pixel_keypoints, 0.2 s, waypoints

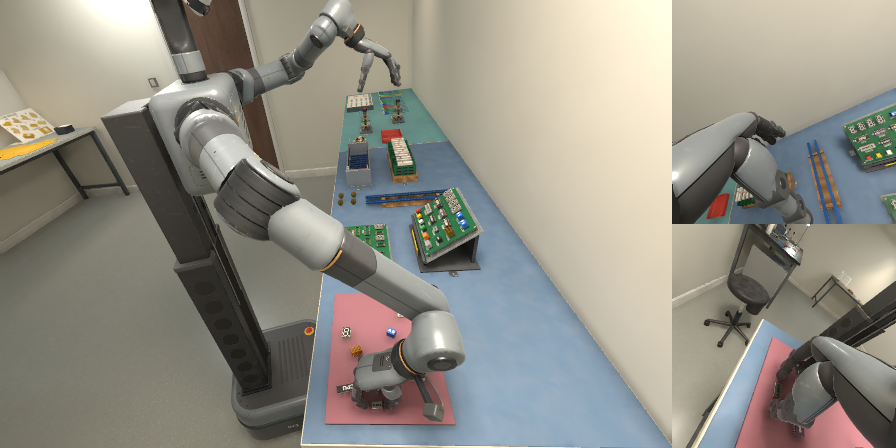R 80 352 607, 12 82 56, -96 -4 27, 16, tips 17 24 123, 26 69 125, 6 44 75, -13 40 66. L 132 -430 942, 12 82 56, -97 22 -11, 96, tips 17 13 122, 29 -106 123, 6 -107 125, -18 -107 121. Base. Camera 1509, -12 -82 -56

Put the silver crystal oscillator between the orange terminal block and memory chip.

R536713502547765503532760501t500503500i499494499m500500500r500500500 L540224500 B500500500
